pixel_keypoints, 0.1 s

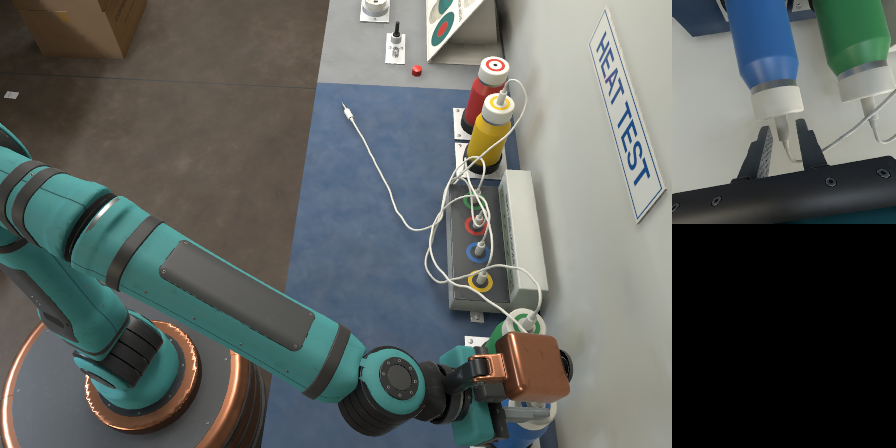R 257 227 700, 92 15 37, -8 -83 55, 29. Camera 906, -1 -56 -83

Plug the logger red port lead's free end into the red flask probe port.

R582727499665758504655702502
